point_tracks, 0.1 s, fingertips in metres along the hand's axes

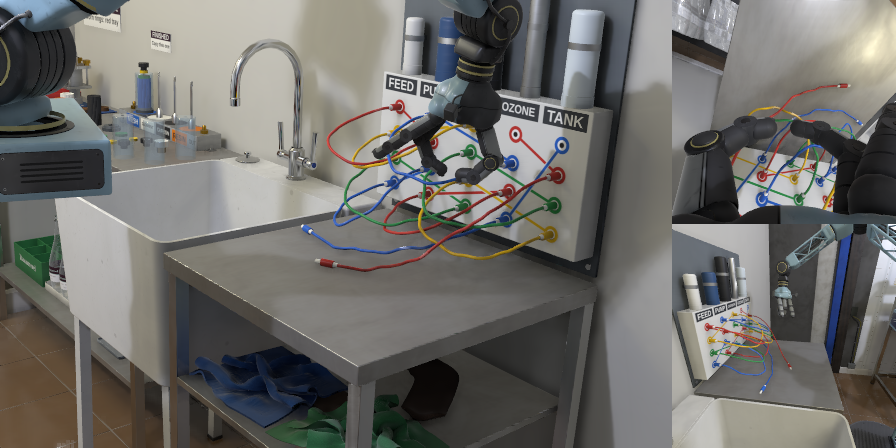R 195 -82 1499, -16 89 43, -87 -33 37, 15, tips 0 -21 157, 30 124 157, 0 18 160, -30 125 157. Base. Camera 1436, 5 -95 -30
0: (464.7, 109.0, 1.448)
1: (458.5, 178.5, 1.492)
2: (439.6, 172.0, 1.505)
3 thumb: (0.000, -0.021, 0.157)
4 index: (0.030, 0.124, 0.157)
5 middle: (0.000, 0.018, 0.160)
6 ring: (-0.030, 0.125, 0.157)
base: (0.000, 0.000, 0.000)

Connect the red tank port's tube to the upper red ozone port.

0: (432.1, 122.0, 1.481)
1: (426.4, 189.9, 1.524)
2: (406.7, 185.3, 1.527)
4 index: (0.030, 0.124, 0.156)
6 ring: (-0.030, 0.124, 0.157)
